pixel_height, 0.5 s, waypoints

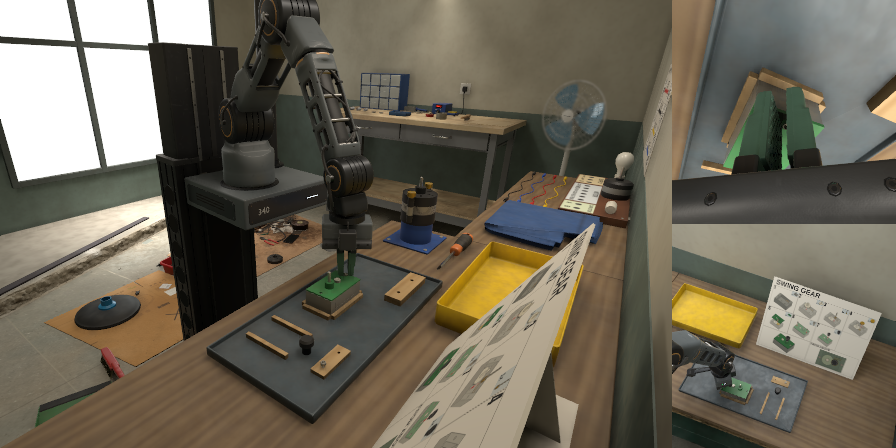R 28 372 703, 1 100 0, 100 -1 2, 9. Base. Camera 432, 1 37 93, 100 -2 0

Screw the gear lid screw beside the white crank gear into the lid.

R351267060501610500491 B500500500
